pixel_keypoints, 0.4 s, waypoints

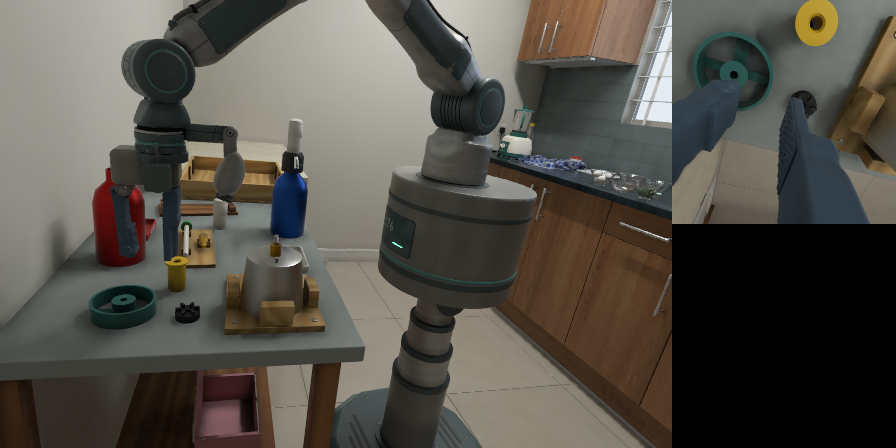R -253 38 593, -10 94 32, 96 1 27, 36. Base. Camera 1171, 12 -94 -31

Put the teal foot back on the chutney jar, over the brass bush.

R297465507281582506321581506 B500500500
